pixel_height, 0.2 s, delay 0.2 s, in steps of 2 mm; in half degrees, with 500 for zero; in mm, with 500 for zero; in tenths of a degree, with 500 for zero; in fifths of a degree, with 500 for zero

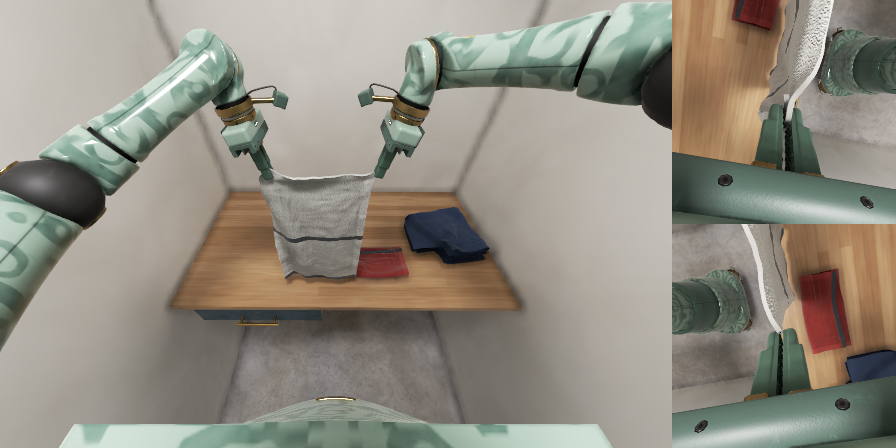R 101 284 445, -26 96 0, 0 0 100, 2. L -156 286 443, 22 98 -1, 0 -1 -100, 5. Base. Head 0 46. Camera 1617, 0 72 70, 100 0 0

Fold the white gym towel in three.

R366181665500500500498 L248182665500501499499 B500500500
